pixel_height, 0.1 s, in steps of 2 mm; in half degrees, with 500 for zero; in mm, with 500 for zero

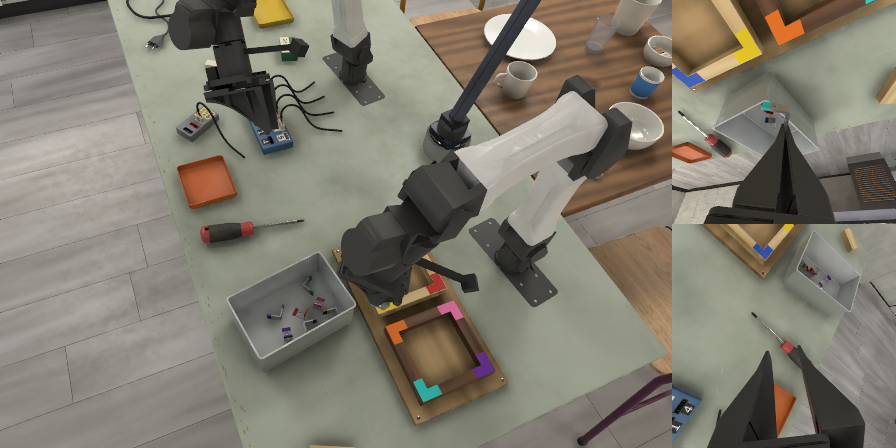R -72 659 642, 23 75 -62, -31 -55 -78, 28. L 111 715 335, -36 93 1, -22 -8 -97, 1. Camera 1663, 5 83 55, 100 -7 0

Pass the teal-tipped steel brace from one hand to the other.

R263104503503497507500 L391310469488530486499
